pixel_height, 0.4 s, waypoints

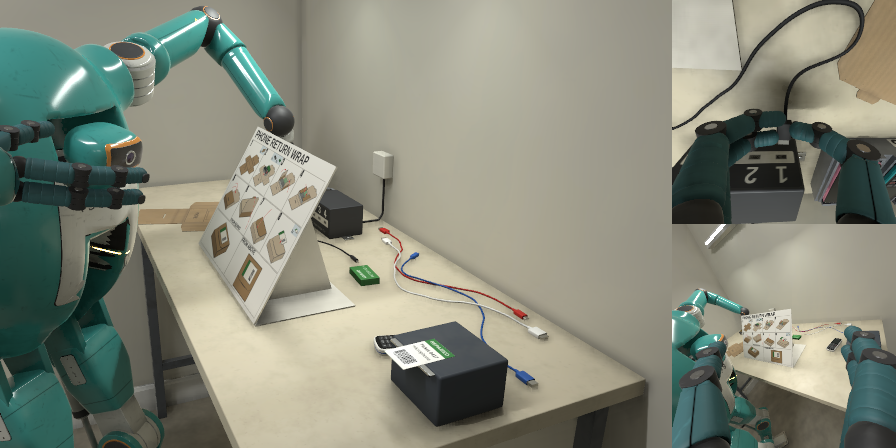R -255 136 599, 53 9 84, 80 27 -54, 126, tips 0 -75 146, 12 74 147, -12 74 147. L -111 460 1431, 8 99 10, -42 -5 91, 7, tips 0 14 130, 12 -7 131, -12 -13 132. Base. Camera 497, 0 32 95, 100 -1 0

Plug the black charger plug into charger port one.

R083156361 L294211036500500498493t500495498i500503498m500505497 B500500500
